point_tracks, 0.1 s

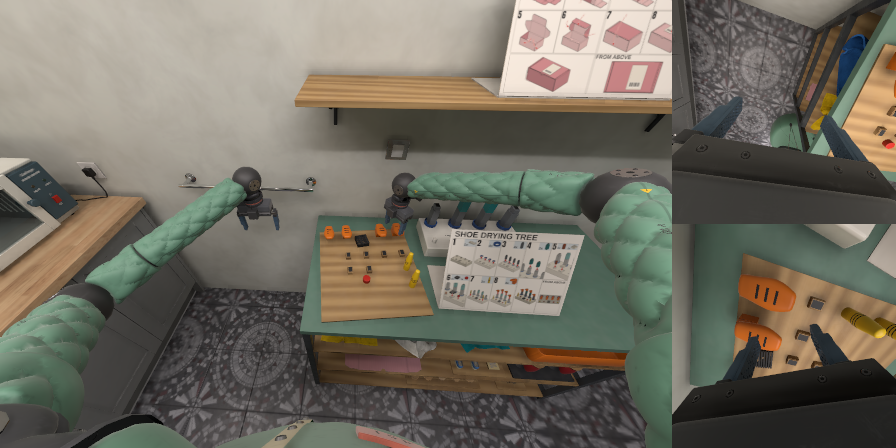R 244 10 977, 0 72 70, 55 58 -60, 70. L -285 10 892, 0 72 70, 100 0 0, 110. Base. Camera 1637, 0 -71 -70
0: (398.6, 203.3, 0.893)
1: (385.9, 219.3, 1.004)
2: (400.8, 231.9, 0.950)
10: (253.0, 201.1, 0.808)
11: (277.6, 225.5, 0.892)
12: (243.8, 225.5, 0.892)
base: (0.000, 0.000, 0.000)

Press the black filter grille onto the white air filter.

0: (384.7, 206.3, 0.911)
1: (374.9, 221.0, 1.024)
2: (386.6, 234.6, 0.966)
